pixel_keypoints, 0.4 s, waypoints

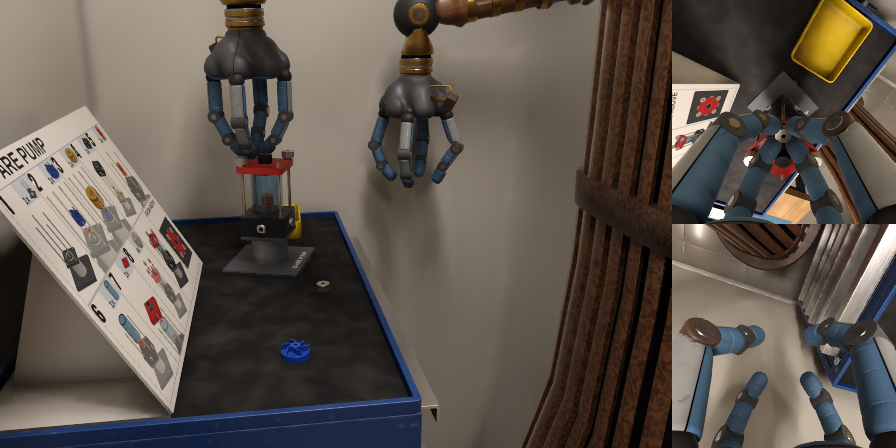R 146 -96 1192, 2 95 31, -94 -9 32, 66, tips 0 -43 179, 42 0 179, 0 42 179, -42 0 179. L -134 -126 1023, 2 95 31, 17 -31 94, 17, tips 0 18 179, 19 0 179, 0 -18 179, -18 -1 179. Base. Camera 382, -2 -95 -31

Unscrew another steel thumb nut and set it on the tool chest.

R578326500600424499552420501i501500501m500501501r499500501 L412261497429373493403378501t500506500i504500500m500493500r493501499 B500500500
